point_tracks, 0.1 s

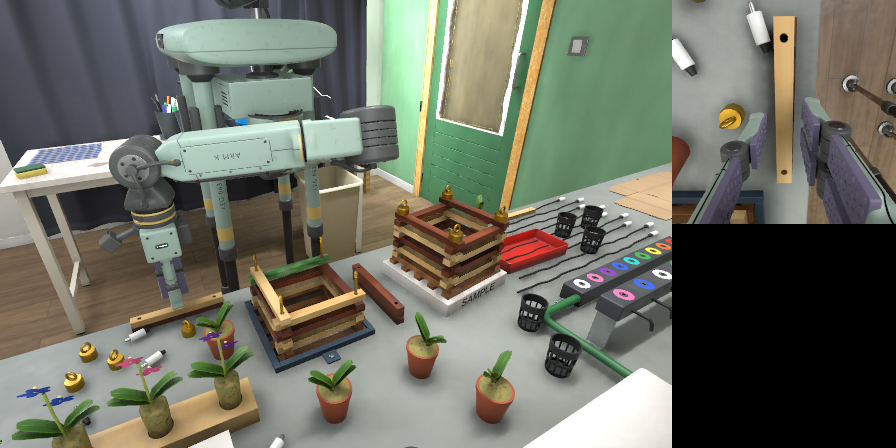R -290 124 671, 1 89 46, -45 -40 79, 28. Base. Camera 471, -1 -89 -46
0: (158.9, 233.8, 0.616)
1: (175.6, 299.6, 0.652)
2: (172.6, 284.9, 0.690)
base: (0.000, 0.000, 0.000)

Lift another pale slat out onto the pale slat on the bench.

0: (162.4, 205.6, 0.587)
1: (177.0, 276.7, 0.622)
2: (178.8, 261.6, 0.663)
